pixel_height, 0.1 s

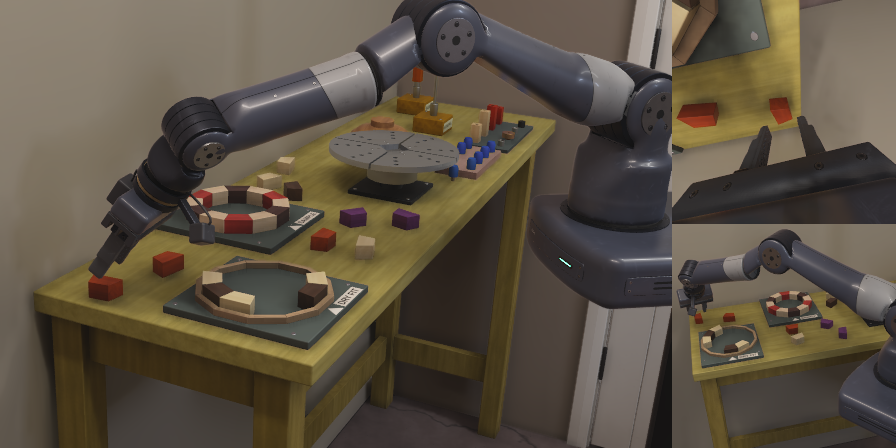R -266 499 1155, -53 83 18, -30 1 -95, 40. Base. Camera 552, 2 35 94, 100 -5 0

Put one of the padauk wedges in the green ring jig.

R108261050 B500500500
